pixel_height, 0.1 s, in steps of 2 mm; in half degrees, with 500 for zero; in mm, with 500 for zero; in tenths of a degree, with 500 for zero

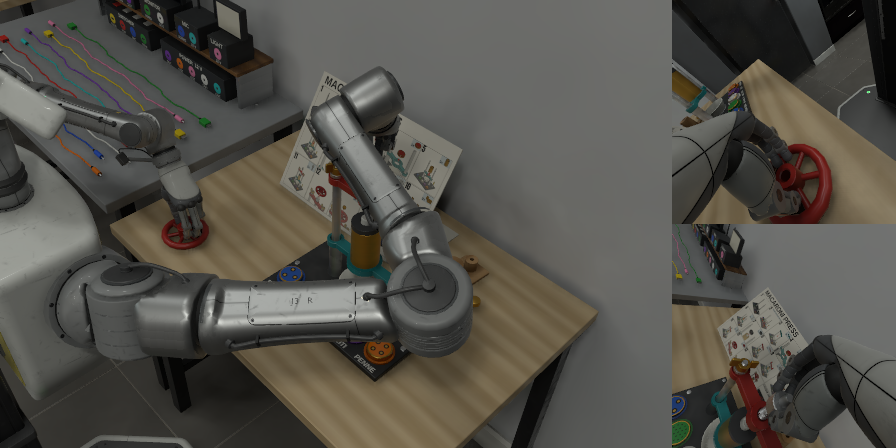R 72 761 1002, -1 100 -1, 22 1 98, 21, tips 15 28 134, 26 64 134, 6 67 134, -12 47 60. L -329 1081 1184, 0 100 0, -62 0 78, 39, tips 14 -23 134, 25 -78 136, 7 -79 135, -11 -44 71. Base. Camera 1869, 1 67 74, 100 -2 0

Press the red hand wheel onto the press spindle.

R369166552500500500485t497521494i499495498m500489495r500500500 L183226393500500500492t501496500i500505500m500504500r500500500 B500500500
